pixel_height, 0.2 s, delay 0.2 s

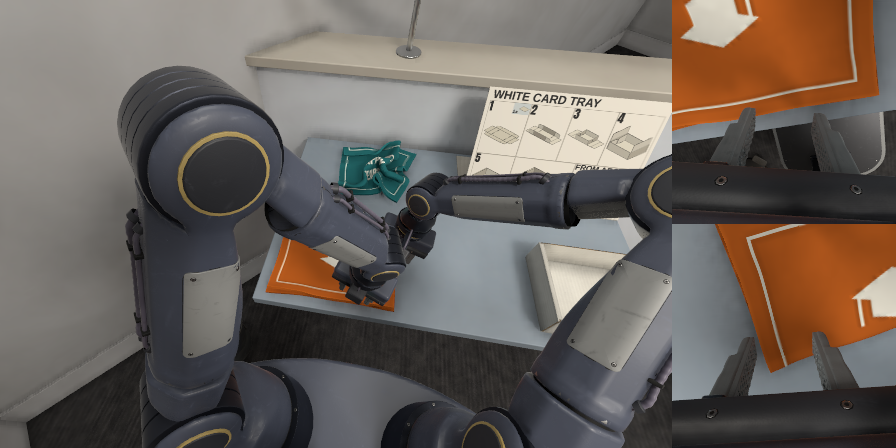R 131 646 368, -17 98 0, -92 -16 37, 49. L 42 630 276, -11 98 15, 87 16 -47, 49. Base. Camera 694, 0 81 59, 100 0 0

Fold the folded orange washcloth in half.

R392252049498480500497 L376293056501476498500 B500500500
